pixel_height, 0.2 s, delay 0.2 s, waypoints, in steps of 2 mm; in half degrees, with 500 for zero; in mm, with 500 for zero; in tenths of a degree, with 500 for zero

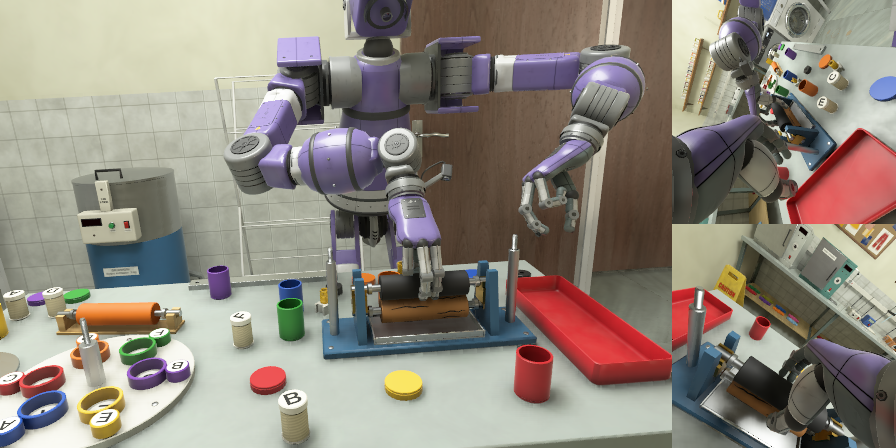R 126 295 665, 0 100 0, 6 0 -100, 55, tips 15 12 125, 24 81 125, 6 82 126, -10 40 66. L 349 223 703, 4 90 -44, 100 -1 7, 31, tips 15 -24 124, 24 -69 126, 7 -69 125, -10 -40 66. Base. Camera 1190, -1 28 96, 100 5 0

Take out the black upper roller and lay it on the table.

R422282447500500500501t500500500i500500500r500500499 L553225484500500500501t500499499r500500500 B500500500
